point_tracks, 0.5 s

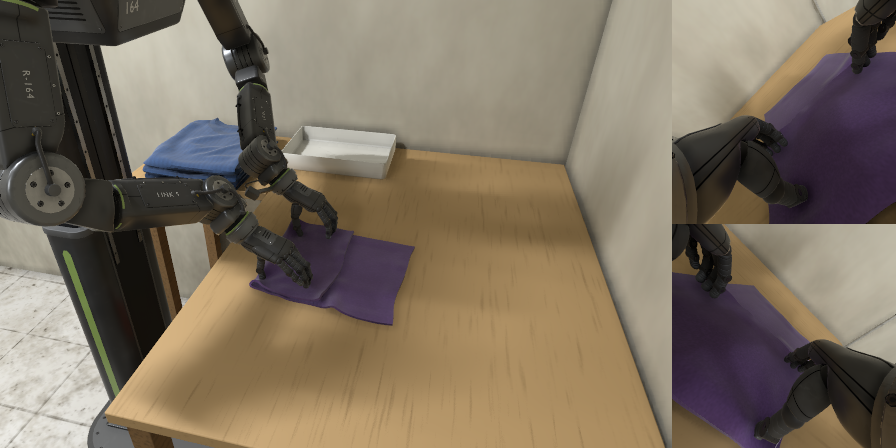R -101 101 937, 13 85 51, 97 1 -26, 81, tips 13 -6 103, 18 89 104, 3 89 105, -10 90 102, -23 87 86. L -48 19 1065, 14 85 50, -95 -3 33, 54, tips 13 -6 104, 18 -73 105, 3 -73 105, -11 -74 103, -24 -74 92. Base. Camera 612, 0 -84 -54
0: (270.8, 222.5, 0.876)
1: (258.9, 274.4, 0.950)
2: (307.8, 276.2, 0.924)
3: (0.013, -0.006, 0.103)
4: (0.018, 0.089, 0.104)
5: (0.003, 0.089, 0.105)
6: (-0.010, 0.090, 0.102)
7: (-0.023, 0.087, 0.086)
10: (303.8, 182.7, 1.005)
11: (297.8, 230.9, 1.077)
12: (329.3, 232.2, 1.053)
13: (0.013, -0.006, 0.104)
14: (0.018, -0.073, 0.105)
15: (0.003, -0.073, 0.105)
16: (-0.011, -0.074, 0.103)
17: (-0.024, -0.074, 0.092)
base: (0.000, 0.000, 0.000)

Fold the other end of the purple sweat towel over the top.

0: (262.3, 221.7, 0.880)
1: (251.3, 273.6, 0.954)
2: (299.6, 275.2, 0.928)
3: (0.014, -0.007, 0.103)
6: (-0.010, 0.090, 0.103)
7: (-0.024, 0.088, 0.085)
10: (297.6, 182.4, 1.010)
11: (291.3, 230.5, 1.082)
12: (324.1, 231.7, 1.057)
13: (0.013, -0.002, 0.104)
17: (-0.023, -0.074, 0.092)
